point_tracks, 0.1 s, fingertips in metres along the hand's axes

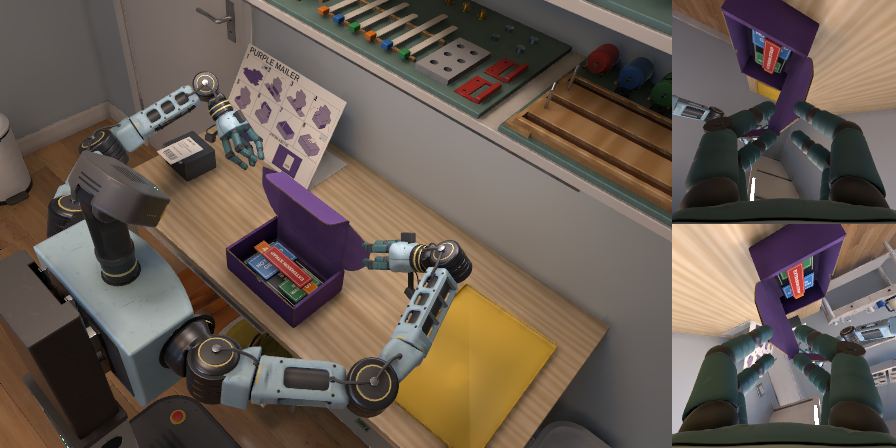R 86 66 1336, -65 -5 75, -75 9 -65, 21, tips 19 -19 131, 19 19 131, -19 19 131, -19 -19 131. L -218 -166 1518, 53 85 6, 44 -33 84, 17, tips 19 17 130, 19 -16 130, -19 -16 130, -19 16 130. Base. Camera 2031, 8 -68 -73
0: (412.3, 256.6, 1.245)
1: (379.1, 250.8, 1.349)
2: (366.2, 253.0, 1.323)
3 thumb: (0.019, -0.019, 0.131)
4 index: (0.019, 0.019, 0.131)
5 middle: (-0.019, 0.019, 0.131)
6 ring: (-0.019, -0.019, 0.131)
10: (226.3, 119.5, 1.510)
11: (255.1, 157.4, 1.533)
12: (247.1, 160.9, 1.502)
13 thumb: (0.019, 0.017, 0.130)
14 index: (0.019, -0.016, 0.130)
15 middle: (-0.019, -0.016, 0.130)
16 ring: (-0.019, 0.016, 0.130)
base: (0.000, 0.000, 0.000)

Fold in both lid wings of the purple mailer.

0: (408.3, 240.1, 1.258)
1: (379.0, 243.6, 1.366)
2: (367.0, 251.2, 1.342)
4 index: (0.019, 0.020, 0.131)
6 ring: (-0.019, -0.020, 0.131)
10: (239.0, 118.1, 1.497)
11: (263.9, 158.2, 1.537)
12: (253.3, 163.7, 1.513)
13 thumb: (0.019, 0.019, 0.132)
14 index: (0.019, -0.020, 0.132)
15 middle: (-0.019, -0.019, 0.131)
16 ring: (-0.019, 0.019, 0.132)
